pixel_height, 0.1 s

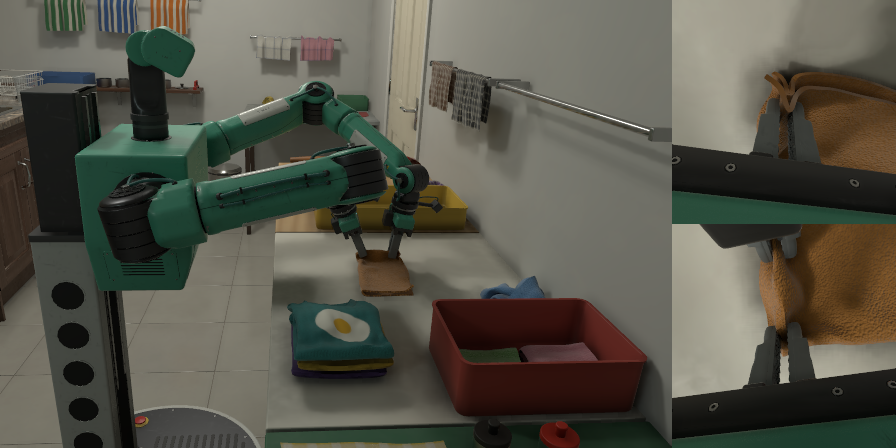R 89 577 1377, 40 91 9, 7 7 -100, 8. L 170 578 1376, -16 99 5, 7 6 -100, 9. Base. Camera 610, 1 34 94, 100 -3 0

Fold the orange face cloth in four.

R361244056510499501498 L392245055510499501498 B500500500
